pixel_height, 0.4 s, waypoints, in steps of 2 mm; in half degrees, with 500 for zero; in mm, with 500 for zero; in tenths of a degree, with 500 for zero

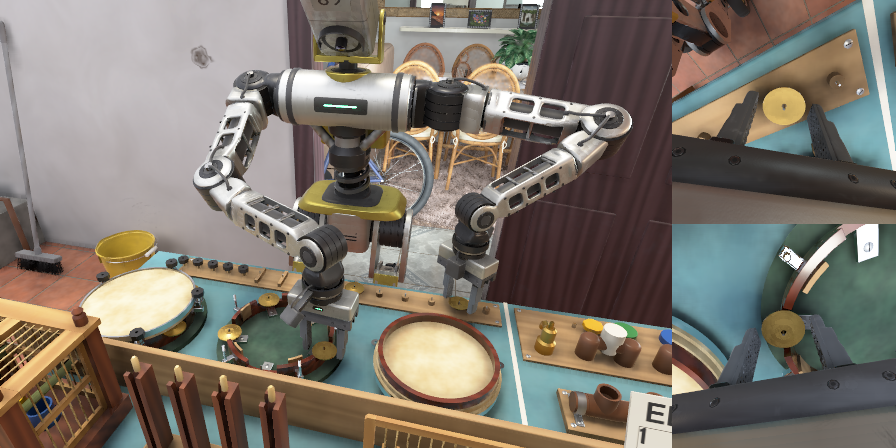R -19 554 551, 0 100 1, -94 0 34, 54. L 265 568 700, 0 100 0, 59 0 -81, 54. Base. Camera 1398, 0 48 88, 100 0 0

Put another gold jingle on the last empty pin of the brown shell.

R324335431499500500500 L459298415500500500451 B500500500
